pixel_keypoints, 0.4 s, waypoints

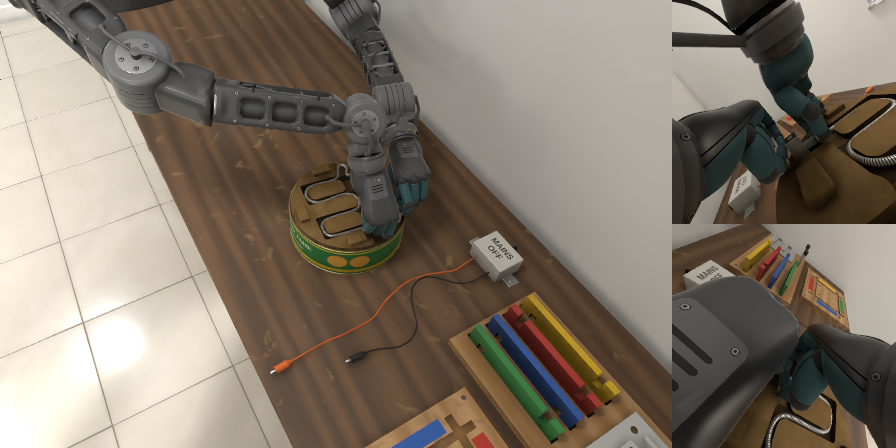R 75 5 952, -10 49 87, 35 83 -43, 0, tips 16 37 107, 19 52 109, 7 45 63, -10 43 56. L 129 -17 947, 7 93 36, -18 -34 92, 0, tips 17 -42 106, 19 -50 108, 7 -46 60, -10 -44 54. Base. Camera 826, 3 -61 -79

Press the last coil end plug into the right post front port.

R553446504540492504544505503t503515491i503487489m500500502r500499502 L561393498561482501565489496t501501499i501499499m500502504r500501502 B500500500
